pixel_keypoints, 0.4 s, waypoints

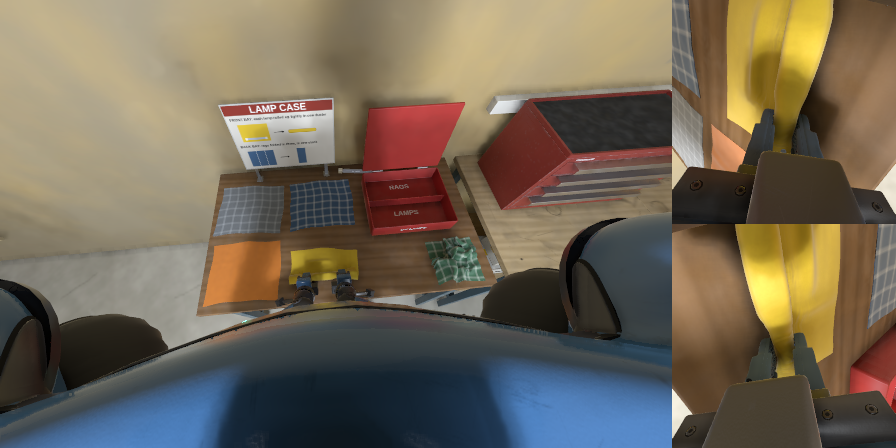R 24 206 897, -6 -19 98, -8 -98 -19, 22. L -115 218 891, -6 -18 98, 9 98 19, 23. Base. Head -6 63. Camera 920, 0 -46 -89

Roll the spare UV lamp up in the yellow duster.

R508593499505580498505570503 L468600499471586498470575502 B500500500
